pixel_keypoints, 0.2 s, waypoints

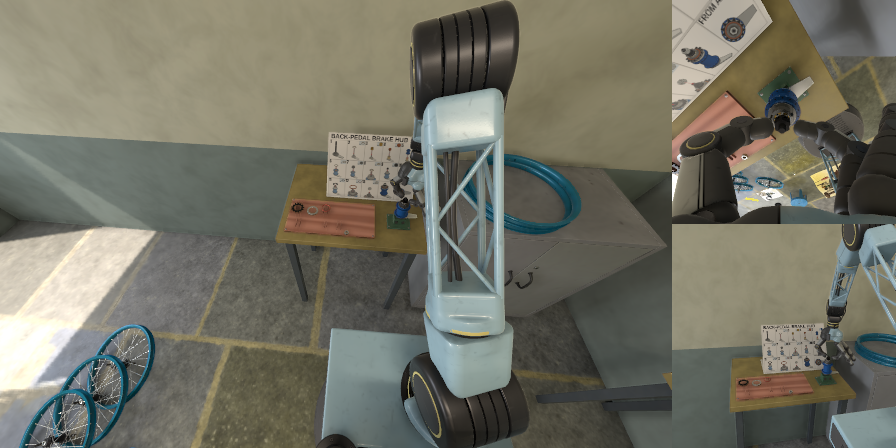R 281 -97 991, 0 61 80, 69 57 -43, 24, tips 0 -25 158, 30 124 157, 0 22 160, -30 125 157. Camera 867, 0 -61 -79

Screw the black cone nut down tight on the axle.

R576428501564461494572464507t500500500i500500500m500499500r500499500
